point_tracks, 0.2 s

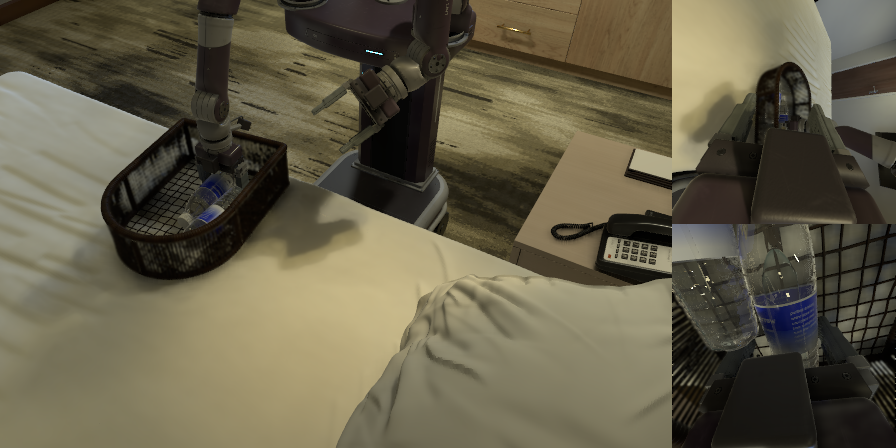R -260 -84 1394, 1 73 68, -90 -29 32, 90. L -8 -178 1113, -80 59 4, -59 -79 -18, 77. Camera 912, -1 -73 -68
0: (216.7, 145.4, 1.312)
1: (244.4, 193.7, 1.376)
2: (204.8, 181.1, 1.412)
10: (382.4, 89.5, 1.108)
11: (315.3, 106.7, 1.104)
12: (345.9, 148.9, 1.121)

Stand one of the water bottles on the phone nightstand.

0: (217.0, 147.0, 1.315)
1: (244.5, 195.1, 1.379)
2: (205.0, 182.5, 1.414)
10: (382.5, 89.4, 1.108)
11: (315.4, 106.7, 1.104)
12: (346.0, 148.9, 1.121)
